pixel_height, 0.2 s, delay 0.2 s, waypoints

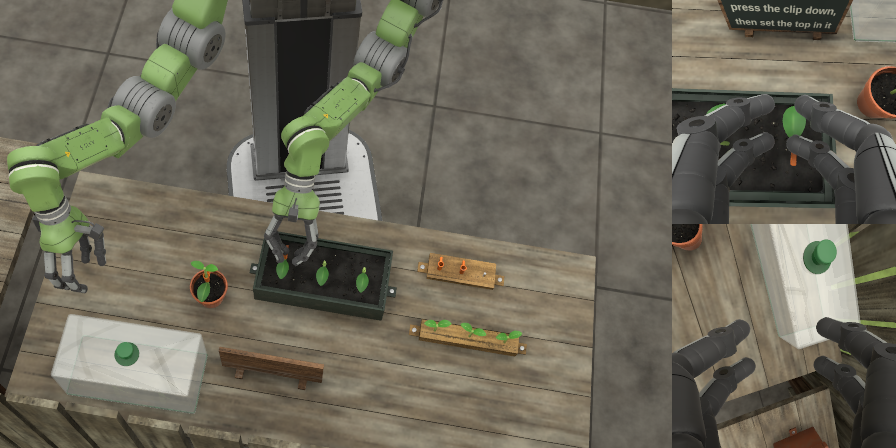R -407 1564 650, 18 92 -35, -34 -27 -90, 53, tips 18 -35 147, 18 34 147, -18 34 147, -18 -34 147. L -21 1679 745, -11 76 -64, -99 -1 15, 16, tips 18 16 146, 18 -16 146, -18 -16 147, -18 11 144. Base. Camera 1817, 4 90 44, 100 -4 0

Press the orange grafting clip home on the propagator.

R082272253500500500499t500500500i500500500m500500500r500500500 L284245143501500498499t500499500i500501500m500500500r500514507 B500500500
